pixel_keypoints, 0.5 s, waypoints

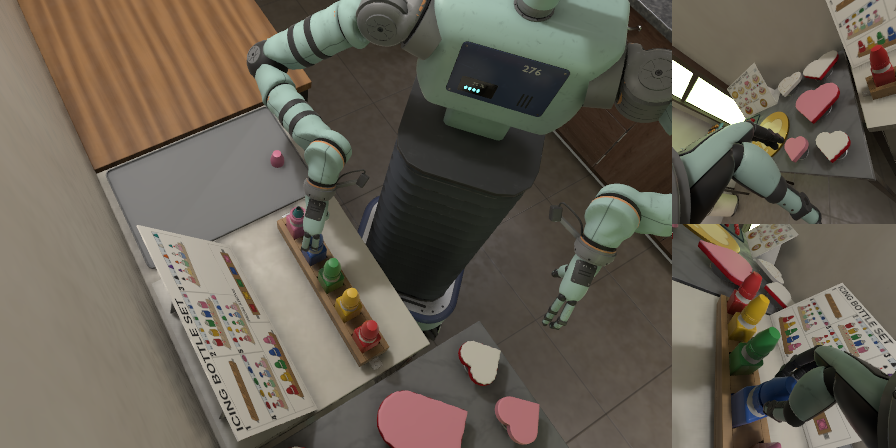R -43 29 1109, -6 44 89, -32 84 -44, 26, tips 13 19 104, 19 58 105, 3 58 105. L 400 136 958, -7 44 90, 31 -85 43, 81, tips 13 10 103, 18 -89 104, 3 -90 105. Base. Camera 1137, 7 -44 -90

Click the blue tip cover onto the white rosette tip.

R480483508481512504477531510t503528490i497481494m501491497 L746574500717572500710646500 B500500500
